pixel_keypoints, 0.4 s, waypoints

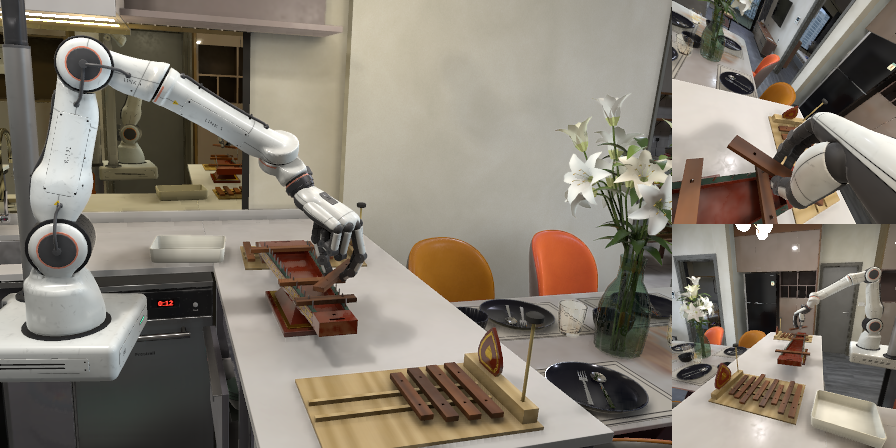R 2 103 1252, -1 97 23, 92 10 -37, 19, tips 22 46 176, 34 86 178, 9 87 178, -14 61 79, -31 59 72. Base. Camera 589, 5 -97 -24

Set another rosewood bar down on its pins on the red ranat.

R481473608476541605483545605t502525492i497487496m499488495r500500500l501500500
